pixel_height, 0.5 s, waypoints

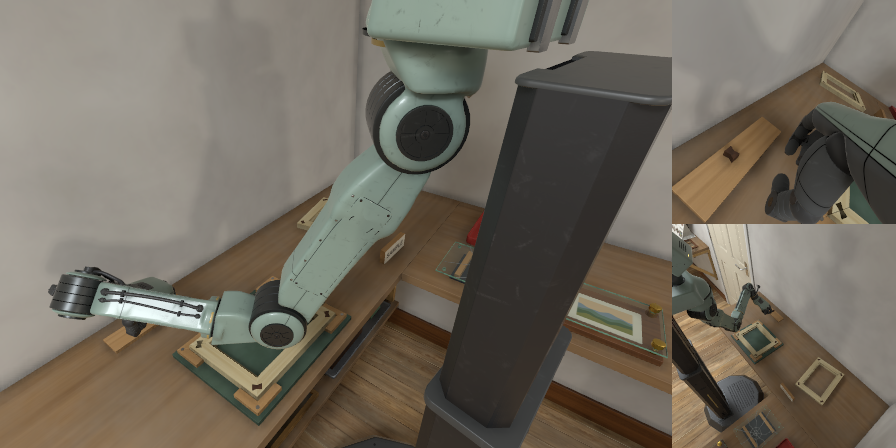R -431 655 598, -11 99 10, 40 -5 92, 18, tips 22 30 128, 23 82 131, 8 52 90, -13 48 80. Base. Camera 720, 0 54 84, 100 -1 0

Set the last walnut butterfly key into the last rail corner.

R139320036504516504500t500500500i500500500m500500500r500500500 B500500500
